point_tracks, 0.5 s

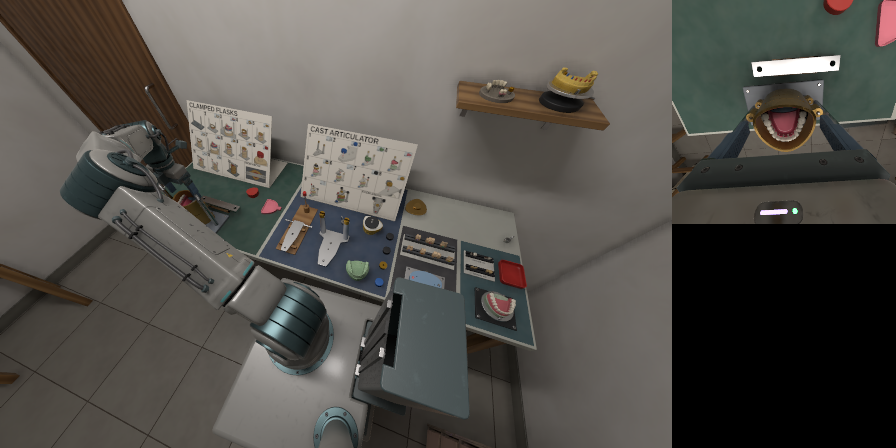R -546 -114 807, 0 60 80, 95 26 -19, 102. Base. Head -74 54. Camera 733, 0 -59 -80
0: (163.2, 164.4, 0.711)
1: (169.9, 187.4, 0.819)
2: (197.4, 195.4, 0.796)
base: (0.000, 0.000, 0.000)
head: (-1.283, 0.934)

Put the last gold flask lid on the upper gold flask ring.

0: (150.9, 133.8, 0.621)
1: (165.4, 165.4, 0.725)
2: (185.7, 171.2, 0.709)
